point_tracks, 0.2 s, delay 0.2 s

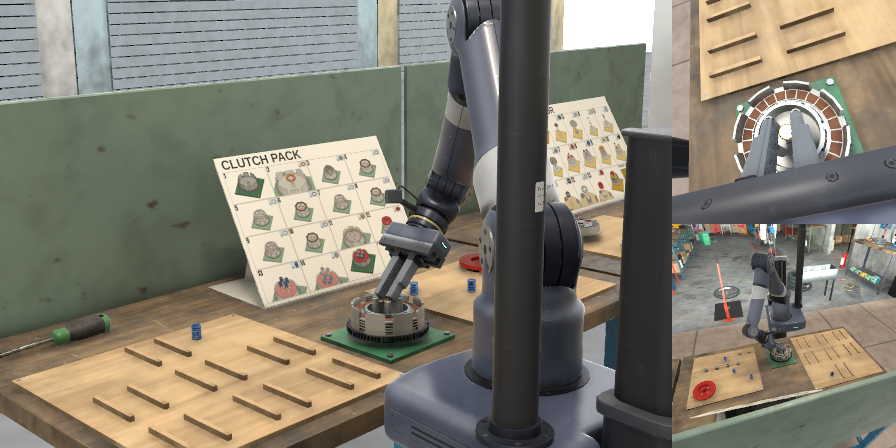R 86 112 1587, -50 81 -31, -70 -16 70, 16. Base. Camera 1422, -2 -97 -23
0: (420.9, 232.0, 1.624)
1: (395.0, 293.2, 1.574)
2: (379.1, 288.7, 1.599)
base: (0.000, 0.000, 0.000)

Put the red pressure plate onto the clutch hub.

0: (421.0, 229.4, 1.624)
1: (398.5, 291.5, 1.569)
2: (376.0, 285.2, 1.605)
